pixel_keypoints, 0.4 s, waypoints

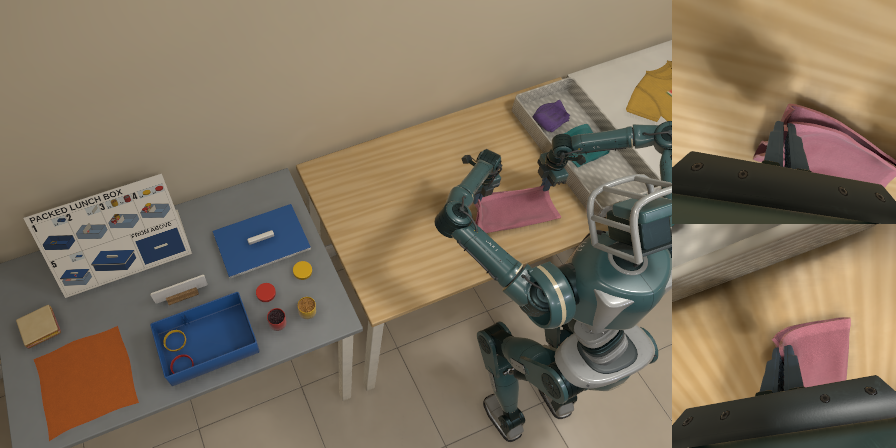R 722 -129 2127, 2 57 82, 30 78 -55, 3. L 478 -84 2094, 1 54 84, 92 -33 20, 4. Base. Camera 2601, -1 -53 -85

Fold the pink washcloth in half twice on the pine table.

R730395450719430450721434453 L657423449653457449649459450 B500500500
